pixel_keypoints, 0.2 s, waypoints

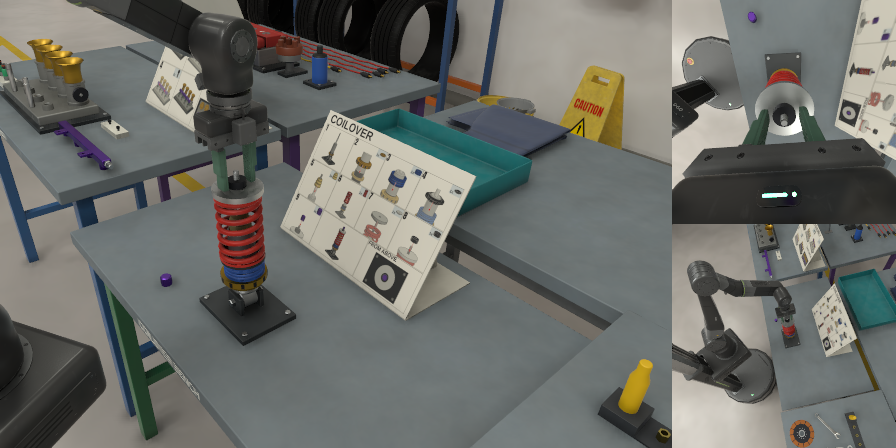R -167 -77 948, -2 85 52, 74 -34 58, 43. Base. Camera 724, 2 -85 -52

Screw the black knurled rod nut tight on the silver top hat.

R396329501392443493409419508 B500500500
